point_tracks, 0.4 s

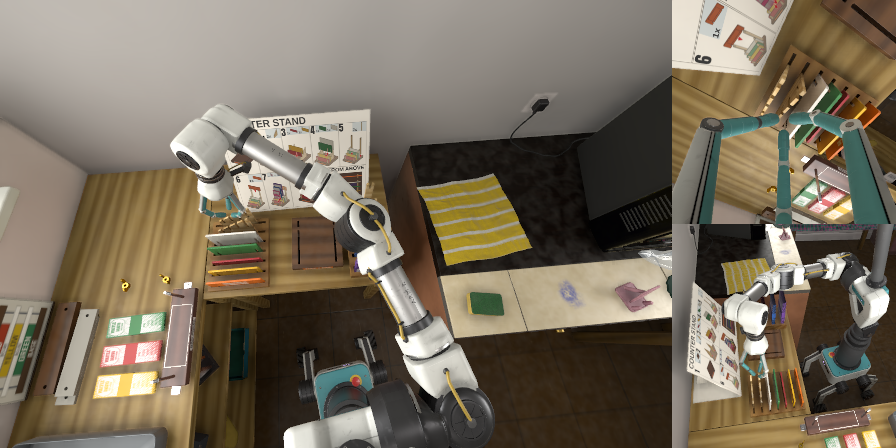R -312 -35 781, -17 38 91, 9 92 -37, 15, tips 0 -14 199, 12 7 200, -12 7 199. Camera 890, 0 -37 -93
0: (218.5, 190.5, 0.672)
1: (228.0, 205.4, 0.788)
2: (227.2, 216.5, 0.775)
3: (0.000, -0.014, 0.199)
4: (0.012, 0.007, 0.200)
5: (-0.012, 0.007, 0.199)

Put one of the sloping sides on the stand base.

0: (223.5, 204.7, 0.726)
1: (231.6, 216.8, 0.842)
2: (231.0, 227.3, 0.828)
4: (0.012, 0.007, 0.199)
5: (-0.013, 0.007, 0.199)
